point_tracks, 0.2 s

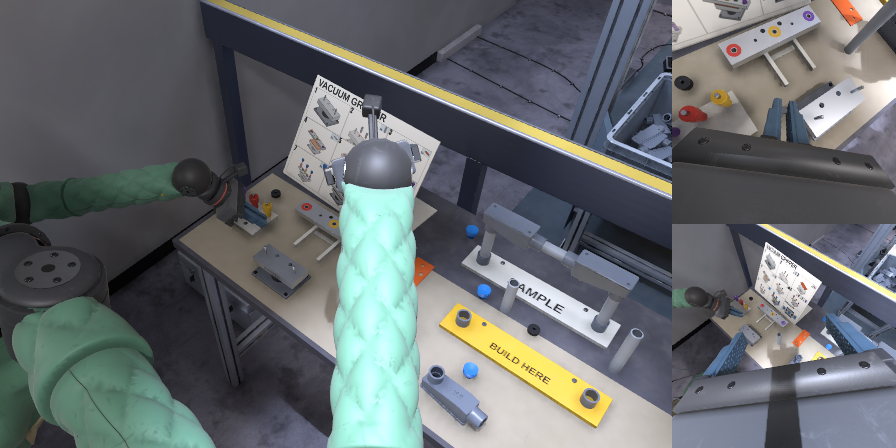R 54 -99 935, 1 -18 98, 96 -27 -6, 110. L -186 -10 1462, 68 46 58, 9 72 -68, 8. Camera 1153, 0 -69 -72
0: (372.9, 166.8, 0.817)
1: (329.7, 171.6, 0.939)
2: (409.0, 149.2, 0.931)
10: (221.7, 195.3, 1.393)
11: (259.9, 223.1, 1.452)
12: (259.9, 214.8, 1.472)

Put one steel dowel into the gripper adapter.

0: (372.4, 166.9, 0.817)
1: (329.4, 171.7, 0.940)
2: (408.7, 149.2, 0.931)
10: (233.7, 208.0, 1.358)
11: (272.4, 234.6, 1.420)
12: (272.2, 228.5, 1.433)
